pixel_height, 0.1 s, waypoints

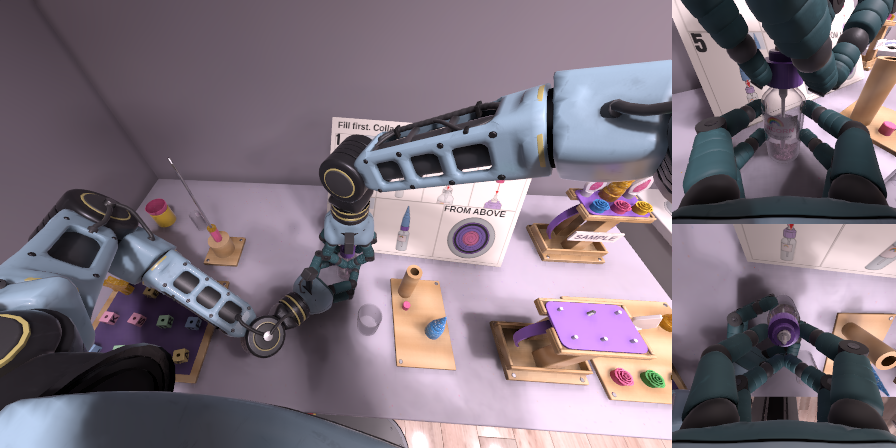R 23 449 271, 1 100 0, 100 -1 -3, 27, tips 19 -21 130, 19 21 131, -19 6 127, -19 -6 127. L 22 512 288, 68 15 72, 73 0 -68, 33, tips 18 24 131, 19 -25 131, -19 -26 131, -19 25 130. Base. Head 17 52. Camera 559, 0 79 62, 100 0 0

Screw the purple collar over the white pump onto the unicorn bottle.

R346255109500509500509t500496500i500505500m500504500r500496500 L345263046499499501485t500480493i500531487m500534484r501468485 B500500500 E496496
